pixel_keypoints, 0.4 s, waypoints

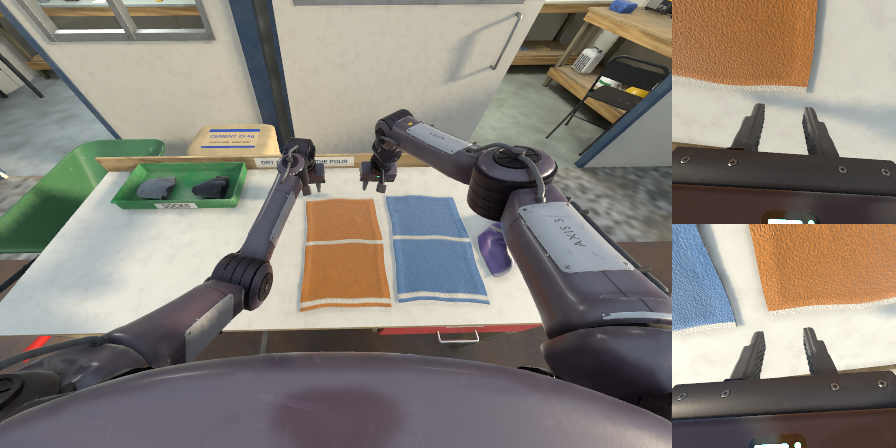R 128 -134 804, -6 33 94, -100 -1 -6, 41. L -87 -126 799, 4 33 94, -100 5 3, 40. Base. Head 0 54. Camera 1485, 0 -58 -82

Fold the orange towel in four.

R536435581538459570522459570 L469440579466464568482462568 B500500500
